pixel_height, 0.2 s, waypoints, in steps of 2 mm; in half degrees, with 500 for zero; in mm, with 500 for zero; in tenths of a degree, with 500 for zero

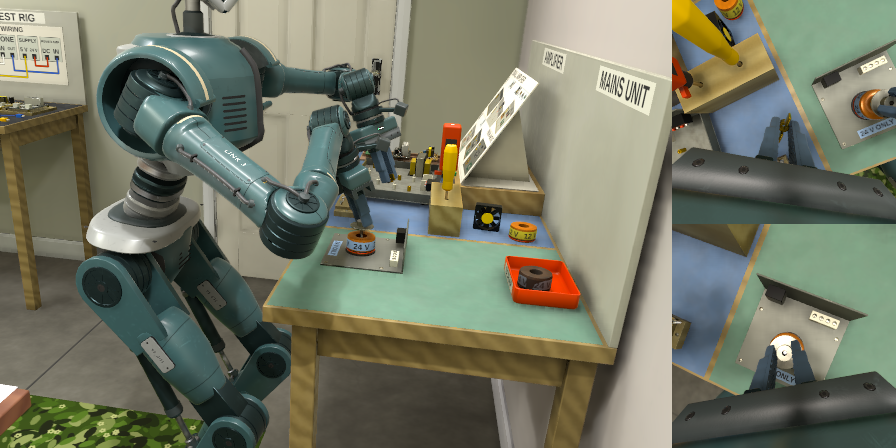R 71 392 1111, 35 92 17, 43 0 -90, 21. L 133 345 1268, 37 92 -13, -71 19 -68, 14. Base. Camera 1267, 2 34 94, 100 -5 0

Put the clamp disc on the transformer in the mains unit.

R362219435500500500496 L387175461500500500495 B500500500
